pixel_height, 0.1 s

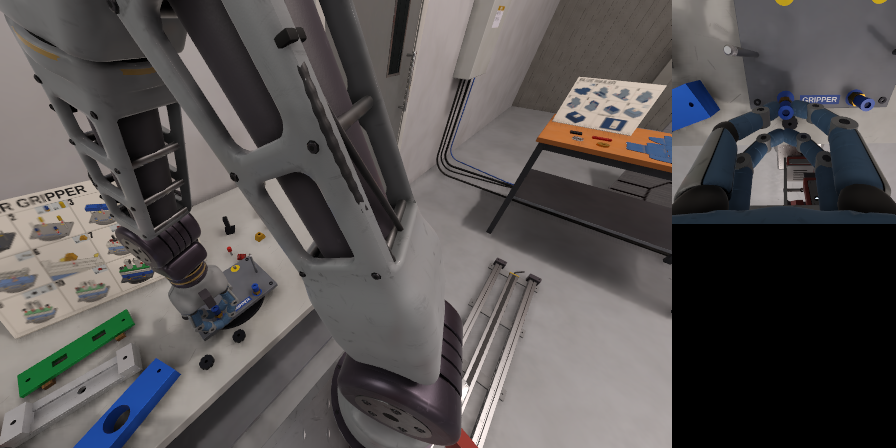R -259 489 248, 0 100 0, 68 0 74, 8, tips 18 -10 145, 18 14 146, -18 4 145, -18 -5 145. Base. Camera 564, 0 66 75, 100 0 0

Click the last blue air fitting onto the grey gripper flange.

R219316068502500500492t500532479i500454466m500458463r500542464 B500500500
